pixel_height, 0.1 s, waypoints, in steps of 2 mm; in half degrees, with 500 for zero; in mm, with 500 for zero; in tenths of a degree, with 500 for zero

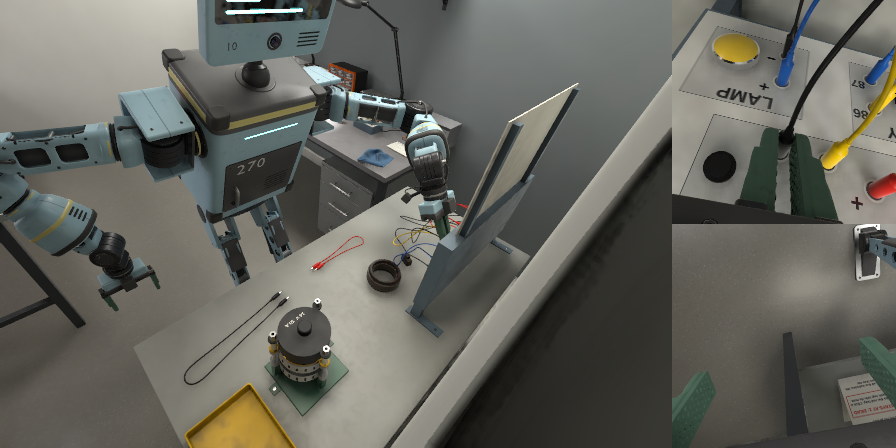R -545 846 567, 1 100 2, 72 -2 69, 110. L 362 577 630, 39 83 -41, 71 2 71, 11. Base. Camera 1563, 6 66 75, 100 -9 0

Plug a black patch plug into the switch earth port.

R136295358500500500500 L446236493498500498489 B500500500
